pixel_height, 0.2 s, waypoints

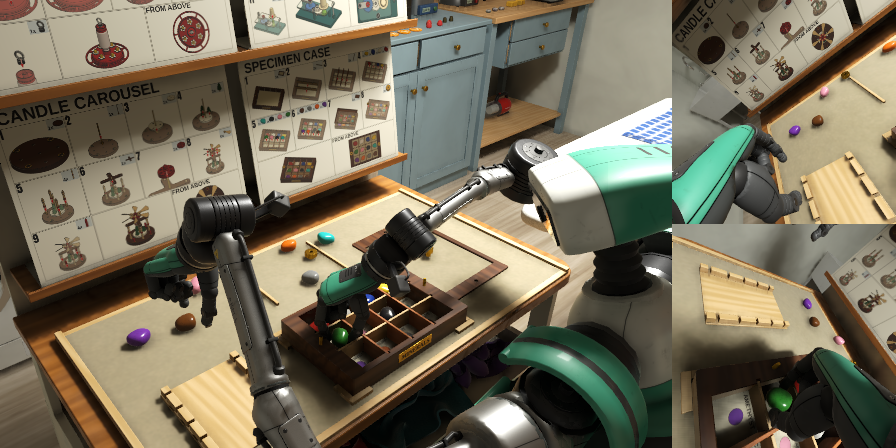R 13 665 775, 0 100 1, -100 0 7, 14, tips 15 27 124, 15 67 125, 6 45 63, -10 43 56, -22 41 51. L -194 524 665, -1 100 0, 71 1 -70, 25, tips 15 -19 124, 15 -75 126, 6 -43 74, -10 -40 66, -21 -39 60. Base. Camera 709, 0 50 87, 100 -1 0

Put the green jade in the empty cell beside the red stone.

R339333047500500500501t500500500i500501500m500500500r500499500l500500500 L196305184500501500501t500501500i500500500m500500500r500500500l500500500 B500500500
